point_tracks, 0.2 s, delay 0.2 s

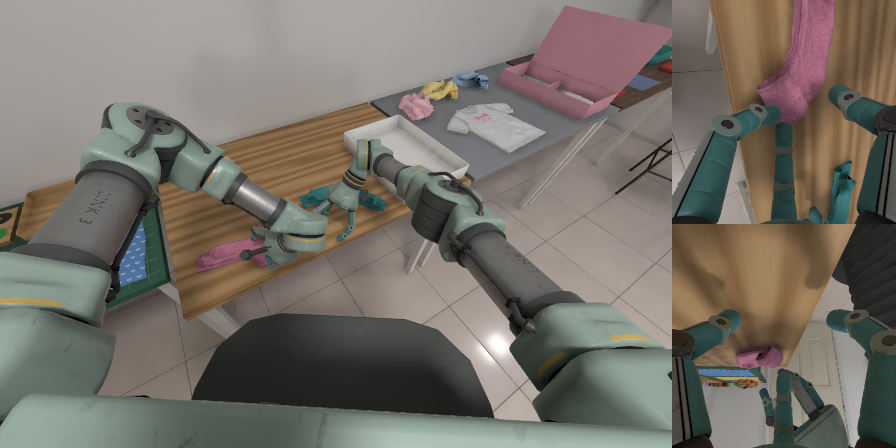R -31 6 742, -48 76 45, 13 56 -81, 89, tips 0 -53 147, 46 26 146, -46 26 147. L -176 74 675, -50 26 83, -69 -69 -21, 35, tips 0 54 146, 10 -6 146, -10 -6 146. Base. Head 3 52. Camera 1424, 0 -62 -79
0: (344.7, 192.0, 0.688)
1: (322.8, 215.1, 0.786)
2: (326.6, 236.4, 0.697)
3: (0.000, -0.053, 0.147)
4: (0.046, 0.026, 0.146)
5: (-0.046, 0.026, 0.147)
10: (284.5, 241.7, 0.576)
11: (261.6, 243.5, 0.670)
12: (277.0, 257.4, 0.681)
13: (0.000, 0.054, 0.146)
14: (0.010, -0.006, 0.146)
15: (-0.010, -0.006, 0.146)
base: (0.000, 0.000, 0.000)
head: (0.049, 0.900)

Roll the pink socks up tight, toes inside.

0: (344.6, 192.0, 0.688)
1: (322.7, 215.0, 0.786)
2: (326.5, 236.5, 0.697)
4: (0.046, 0.027, 0.146)
5: (-0.046, 0.027, 0.147)
10: (297.0, 251.6, 0.578)
11: (269.5, 249.0, 0.666)
12: (284.2, 263.1, 0.682)
